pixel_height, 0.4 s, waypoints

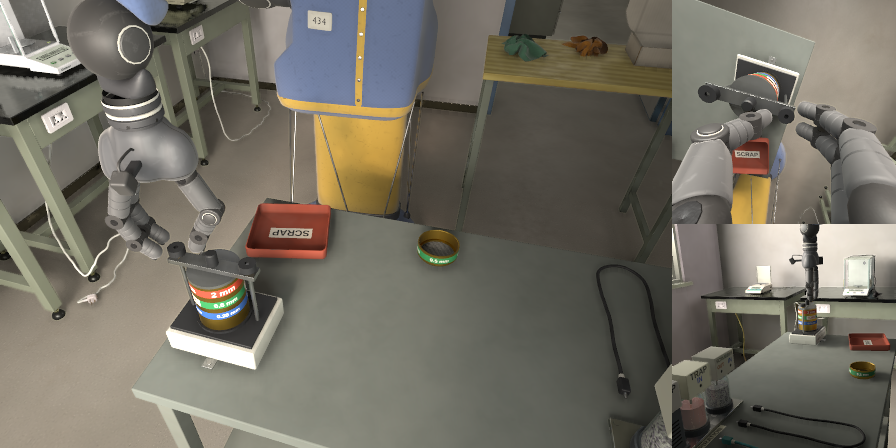R -222 404 464, 0 100 0, -100 0 7, 32, tips 0 -27 177, 15 27 178, -15 28 178. Base. Camera 580, -1 63 77, 100 1 0

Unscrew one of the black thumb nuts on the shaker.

R173238178500598501499t500500500i500500500m500499500 B500500500
